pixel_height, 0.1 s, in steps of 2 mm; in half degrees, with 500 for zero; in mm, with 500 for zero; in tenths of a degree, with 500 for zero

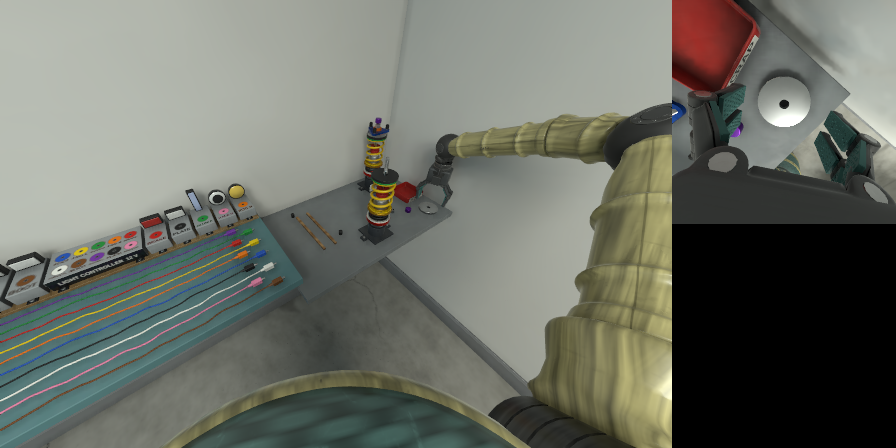R 410 565 790, 1 100 1, 83 -1 -56, 98. Base. Camera 1343, 0 67 74, 100 0 0

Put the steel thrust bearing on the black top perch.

R428203375 B500500500
